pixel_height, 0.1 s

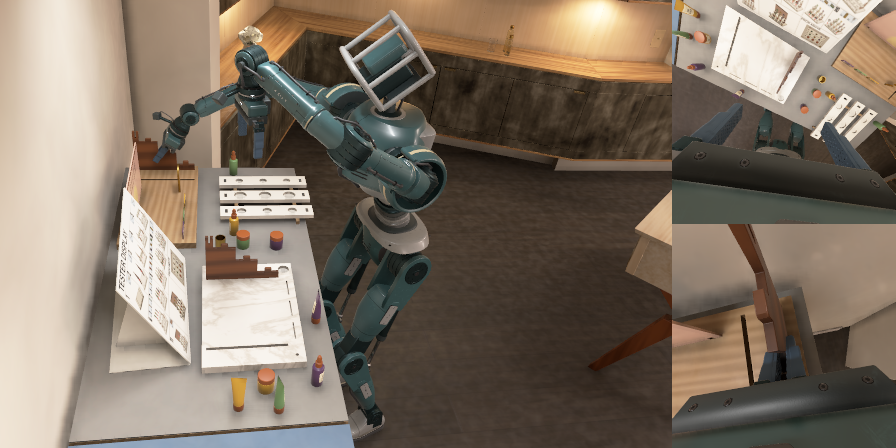R -525 1141 1928, -56 82 -10, -16 0 99, 8. L -139 736 1362, 0 100 0, -42 0 91, 110. Base. Camera 1188, 6 58 82, 99 -10 0

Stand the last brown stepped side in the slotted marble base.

R156151070500500500492 L249141452
